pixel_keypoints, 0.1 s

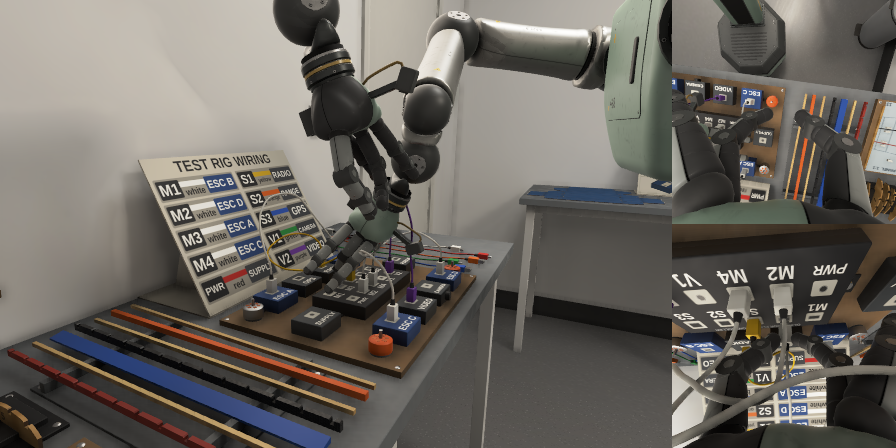R 17 78 790, -47 77 42, -48 18 -86, 11, tips 0 -13 145, 23 102 129, 0 16 146, -23 103 129. L 46 -28 524, 34 93 11, -44 26 -86, 25, tips 0 22 145, 23 -103 129, 0 -20 147, -23 -102 129. Base. Camera 317, 0 -98 -21

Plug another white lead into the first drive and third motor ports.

R542489503510564497505567509t500509496i500500500m502483493r498499501 L503322501530471497544457504t500500500i500501500m500500500r500500500 B500500500
